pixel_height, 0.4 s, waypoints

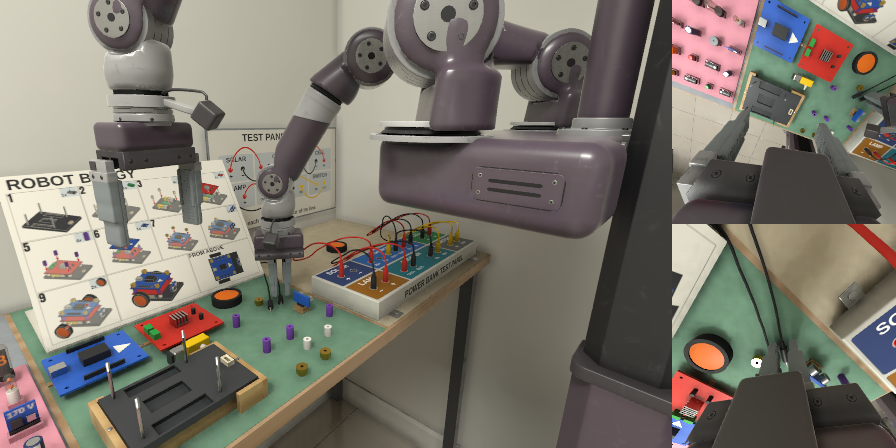R -112 333 685, 0 100 0, 98 0 20, 15. L -222 125 437, -1 100 0, 47 0 88, 94. Base. Camera 358, 0 27 96, 100 -1 0

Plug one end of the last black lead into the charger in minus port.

R280292013500500500500 L157223233
